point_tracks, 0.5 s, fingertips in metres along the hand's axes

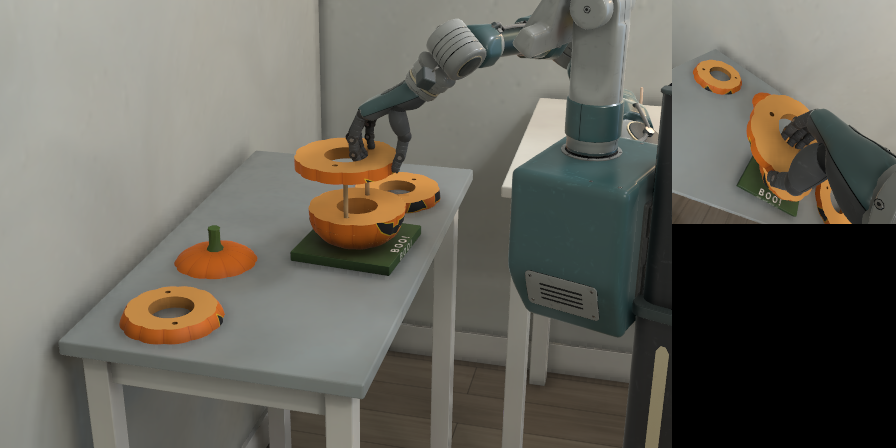R 66 -101 1800, -8 92 37, -94 -19 27, 42, tips 15 16 124, 21 76 125, 4 71 126, -12 76 121, -28 70 109. Base. Camera 841, -2 -91 -41
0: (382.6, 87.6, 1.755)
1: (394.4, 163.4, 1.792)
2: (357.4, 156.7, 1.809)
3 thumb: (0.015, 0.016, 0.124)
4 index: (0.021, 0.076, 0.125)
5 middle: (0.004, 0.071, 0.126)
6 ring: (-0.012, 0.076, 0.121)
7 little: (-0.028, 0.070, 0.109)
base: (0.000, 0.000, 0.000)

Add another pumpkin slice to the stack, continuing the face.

0: (392.6, 89.4, 1.831)
1: (399.4, 161.2, 1.870)
2: (372.3, 156.1, 1.883)
3 thumb: (0.017, 0.048, 0.116)
4 index: (0.021, 0.059, 0.122)
5 middle: (0.004, 0.060, 0.122)
6 ring: (-0.012, 0.072, 0.121)
